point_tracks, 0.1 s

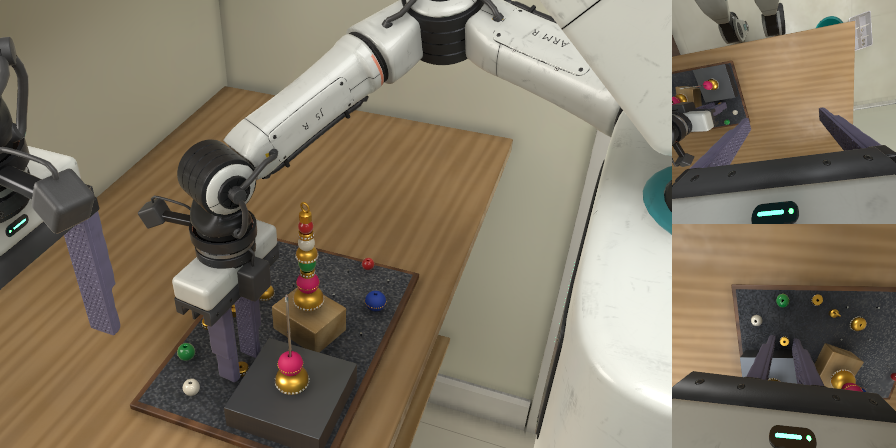R -116 160 879, 1 80 60, 49 -53 69, 32. L -220 116 554, 1 80 60, -39 56 -73, 128. Base. Camera 692, -1 -80 -60
0: (229.2, 281.6, 0.807)
1: (225.7, 371.2, 0.861)
2: (251.1, 342.6, 0.897)
10: (0.3, 254.1, 0.482)
11: (-28.9, 453.6, 0.500)
12: (105.6, 313.4, 0.608)
base: (0.000, 0.000, 0.000)

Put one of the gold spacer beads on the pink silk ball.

0: (229.9, 288.5, 0.813)
1: (226.3, 377.0, 0.867)
2: (251.5, 348.5, 0.903)
10: (0.6, 253.9, 0.482)
11: (-28.7, 453.4, 0.500)
12: (105.9, 313.3, 0.608)
